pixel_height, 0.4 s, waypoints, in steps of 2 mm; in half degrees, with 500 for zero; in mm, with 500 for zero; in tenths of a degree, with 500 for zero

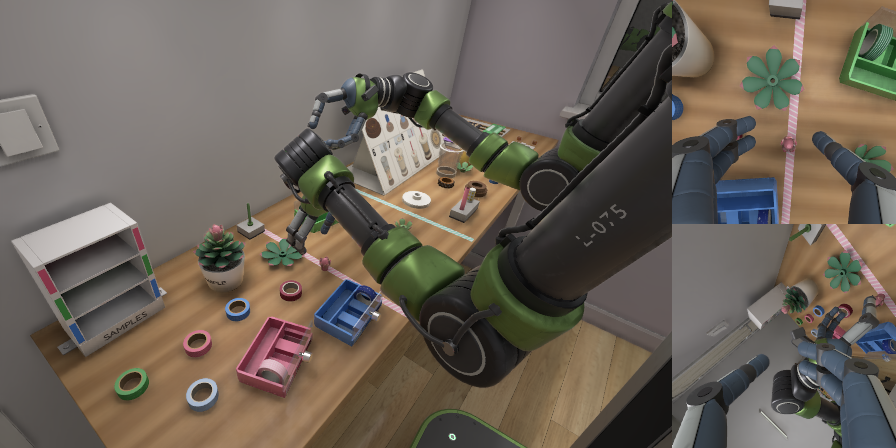R -15 280 711, -66 44 -60, 64 75 -15, 31, tips 0 -25 146, 12 23 147, -12 23 147. L -31 473 617, -17 97 15, 65 0 76, 61, tips 0 40 145, 12 -39 146, -12 -38 147. Base. Camera 1354, 2 58 82, 100 -4 0

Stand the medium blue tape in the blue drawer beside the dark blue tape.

R320132537500500500499t500501500i500500500m500500500 L310236440500500500501t500500500i500500500m500500500 B538522616
